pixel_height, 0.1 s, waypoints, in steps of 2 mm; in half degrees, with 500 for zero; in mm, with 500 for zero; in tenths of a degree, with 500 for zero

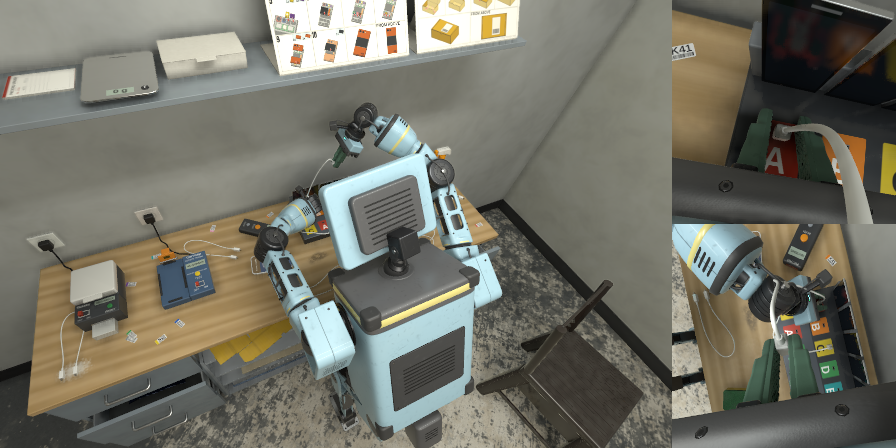R 52 828 938, -42 89 -15, -39 -4 92, 10. L -78 1175 1000, -25 80 55, 91 0 41, 24. Base. Camera 2036, 5 78 62, 100 -6 0

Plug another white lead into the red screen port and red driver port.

R335162604500500500490 L301209432500500500503 B500500500
